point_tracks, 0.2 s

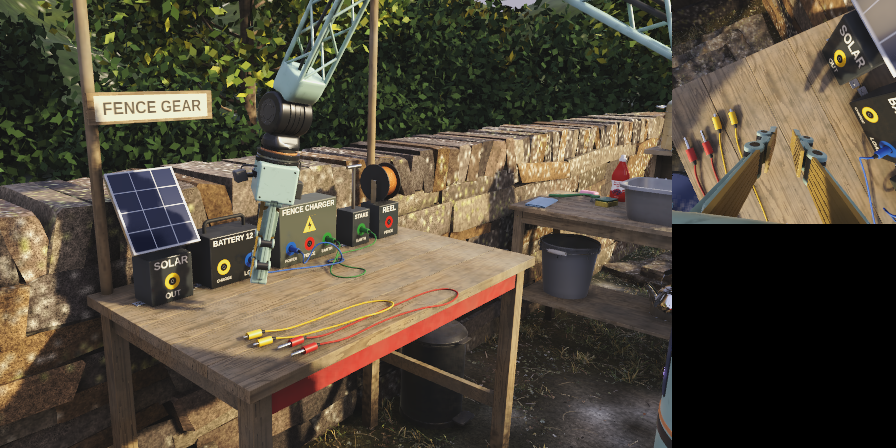R -167 99 1278, -19 95 23, -21 -27 94, 28. Base. Camera 514, 1 -97 -25
0: (267.0, 215.7, 1.250)
1: (259.0, 272.5, 1.255)
2: (257.2, 265.0, 1.300)
base: (0.000, 0.000, 0.000)

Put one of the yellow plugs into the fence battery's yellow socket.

0: (264.6, 227.4, 1.197)
1: (261.0, 287.6, 1.197)
2: (252.5, 280.4, 1.237)
